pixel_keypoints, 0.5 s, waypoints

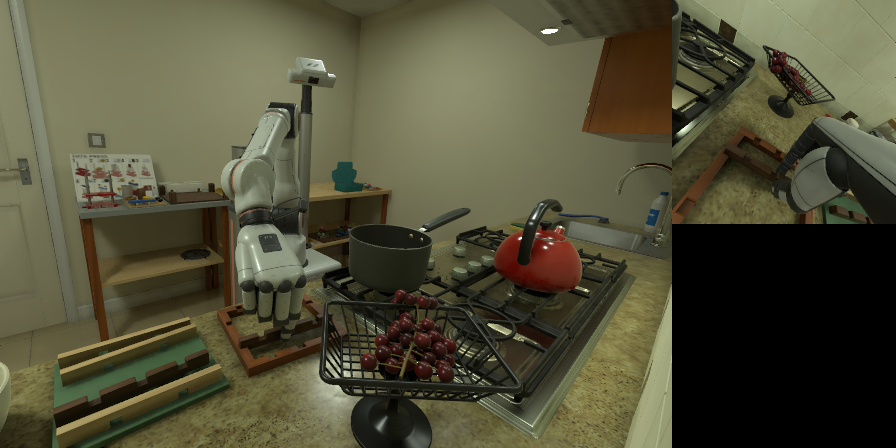R -102 194 592, -5 96 26, 50 25 -83, 1, tips 21 50 177, 23 80 179, 9 64 89, -15 61 79, -31 60 72. Base. Camera 1296, 6 -96 -26

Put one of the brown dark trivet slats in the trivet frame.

R439535466437622473442633462t500496500i499506500m500500501r500500500l500499501 B500500500
